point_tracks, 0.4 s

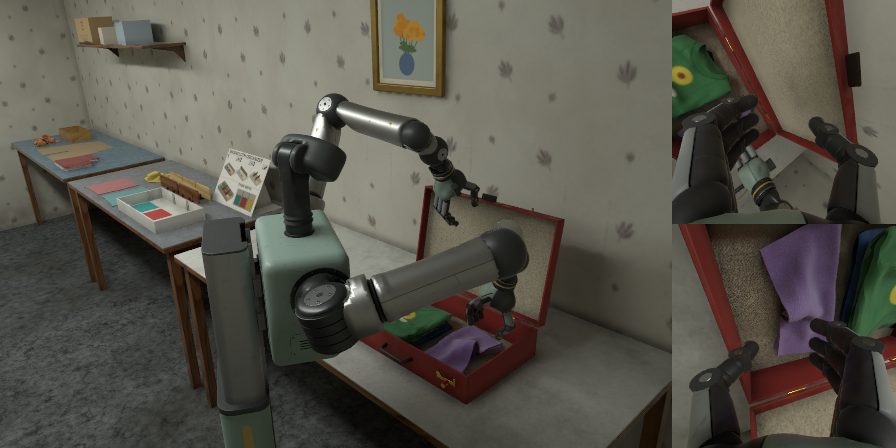R 412 277 1491, -11 82 56, -63 -50 60, 58, tips 0 -39 145, 23 38 147, 0 37 146, -23 37 147. L 359 -40 1557, 46 64 62, 83 -55 -6, 58, tips 0 39 145, 23 -38 146, 0 -37 147, -23 -37 147. Base. Camera 949, -6 -93 -36
0: (499.1, 291.6, 1.424)
1: (498.4, 333.7, 1.467)
2: (475.5, 316.2, 1.514)
3: (0.000, -0.039, 0.145)
4: (0.023, 0.038, 0.147)
5: (0.000, 0.037, 0.146)
6: (-0.023, 0.037, 0.147)
10: (447.1, 180.0, 1.483)
11: (473.0, 201.3, 1.555)
12: (449.7, 216.5, 1.559)
13: (0.000, 0.039, 0.145)
14: (0.023, -0.038, 0.146)
15: (0.000, -0.037, 0.147)
16: (-0.023, -0.037, 0.147)
base: (0.000, 0.000, 0.000)

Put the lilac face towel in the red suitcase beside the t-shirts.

0: (492.2, 295.5, 1.407)
1: (492.1, 338.0, 1.450)
2: (469.0, 320.2, 1.498)
3: (0.000, -0.040, 0.145)
10: (454.2, 193.3, 1.485)
11: (478.2, 221.0, 1.546)
12: (451.2, 230.1, 1.561)
15: (0.000, -0.038, 0.147)
16: (-0.023, -0.038, 0.147)
